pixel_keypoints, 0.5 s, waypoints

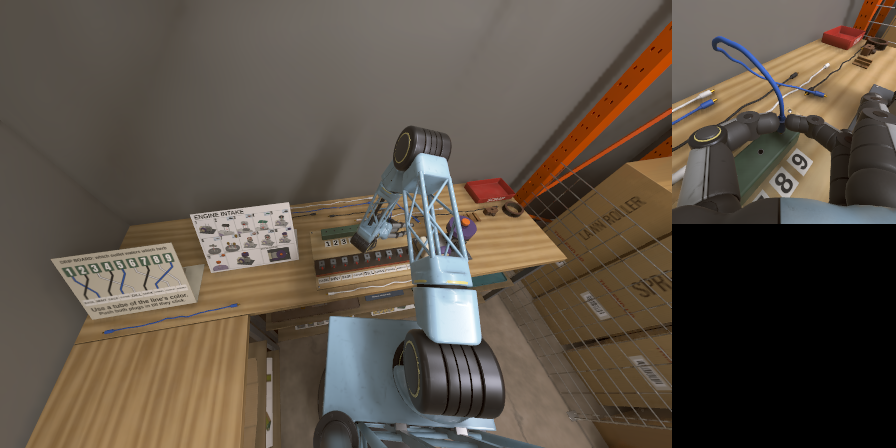R 282 -25 1159, 60 -36 71, 77 51 -39, 6, tips 0 -18 158, 30 106 172, 0 11 161, -30 95 176. Base. Head 3 53. Camera 1004, 0 -60 -80

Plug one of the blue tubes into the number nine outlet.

R542506508552493505553494510t500516489i500501499m500476484 B500500500
